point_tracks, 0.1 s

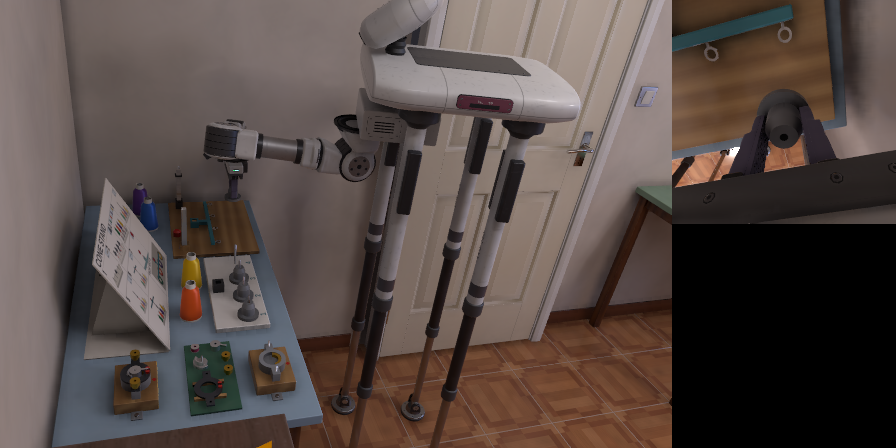R -352 -110 1997, -11 86 49, -28 -50 82, 33. Base. Camera 998, 11 -87 -49
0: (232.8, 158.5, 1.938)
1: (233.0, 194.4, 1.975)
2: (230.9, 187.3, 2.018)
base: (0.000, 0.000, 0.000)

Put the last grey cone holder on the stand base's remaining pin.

0: (233.2, 158.6, 1.887)
1: (232.9, 193.2, 1.937)
2: (232.0, 190.4, 1.954)
